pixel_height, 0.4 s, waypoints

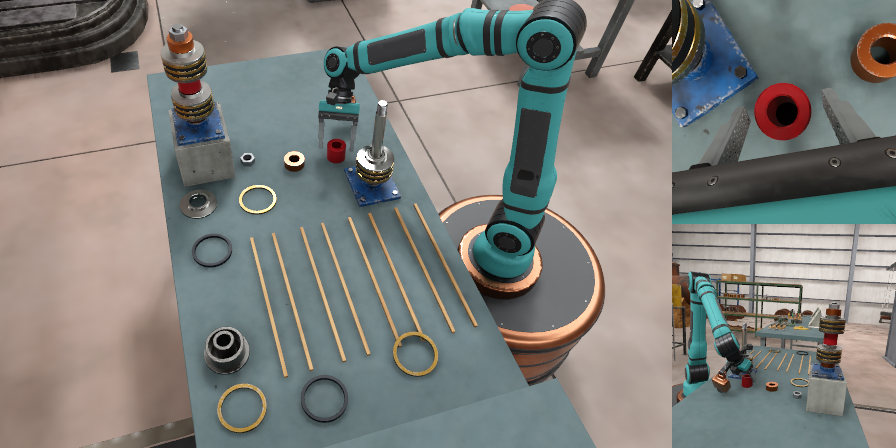R 42 1065 1121, -5 81 -58, -100 0 8, 76. Camera 1111, 3 79 62, 100 -4 0

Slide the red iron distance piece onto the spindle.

R335145045500500500462
